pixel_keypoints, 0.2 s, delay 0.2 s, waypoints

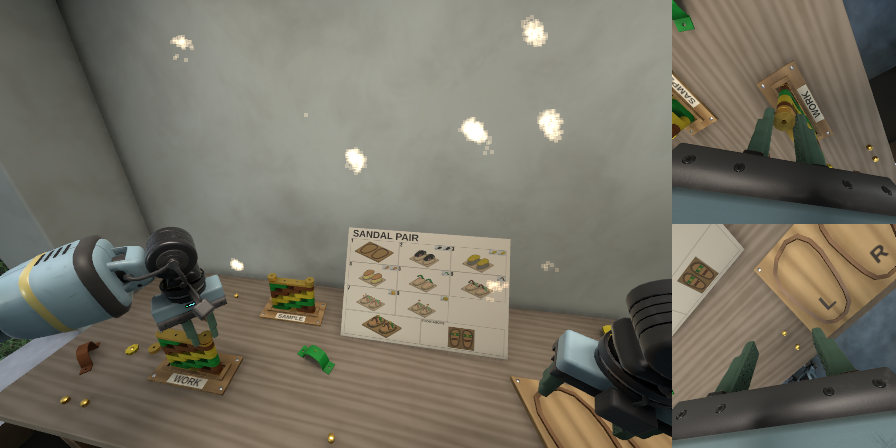R 348 258 318, 17 78 60, 76 28 -59, 66. L -278 234 474, 1 90 44, -81 27 -52, 24. Base. Camera 549, 0 -90 -43

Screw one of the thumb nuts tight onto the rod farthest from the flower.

R794719502 L352600503365662531373666473 B500500500
